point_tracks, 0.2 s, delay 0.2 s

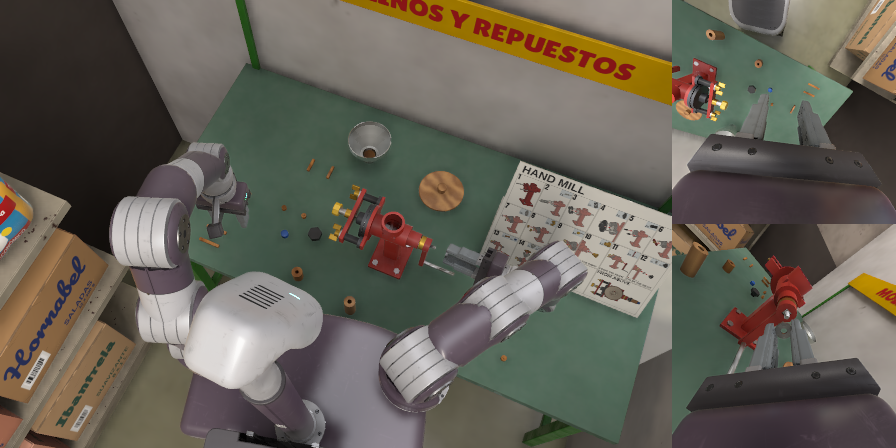R 270 73 1445, -87 -39 31, 13 -78 -61, 22. L -212 -13 1255, 3 41 91, -99 -14 10, 42. Base. Camera 1515, -4 -41 -91
0: (498.7, 275.0, 1.409)
1: (447.9, 260.5, 1.458)
2: (452.2, 247.2, 1.433)
10: (218.6, 189.3, 1.146)
11: (216.1, 214.5, 1.258)
12: (245.6, 218.7, 1.252)
base: (0.000, 0.000, 0.000)

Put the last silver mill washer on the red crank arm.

0: (491.2, 269.1, 1.423)
1: (441.0, 252.9, 1.453)
2: (443.3, 246.6, 1.441)
10: (218.4, 189.4, 1.146)
11: (215.9, 214.6, 1.258)
12: (245.4, 218.8, 1.252)
